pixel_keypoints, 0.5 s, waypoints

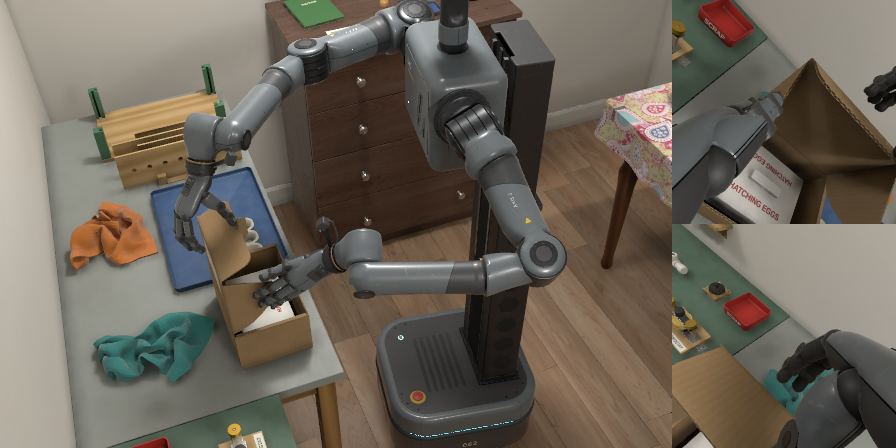R -262 22 1672, 39 73 55, -74 61 -29, 74, tips 17 -3 124, 27 86 125, 6 89 124, -16 88 121. L -117 73 1700, -53 -29 80, 55 -83 7, 28, tips 58 -103 74, 33 -143 96, 6 -153 101, -22 -143 99. Base. Camera 1456, -6 -73 -68

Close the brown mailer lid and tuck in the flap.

R353461510395507509366541511t500510499i500500500m500498501r500499500 L473577500451537500440561500t500500500i500501502m500500500r500497496 B500500500
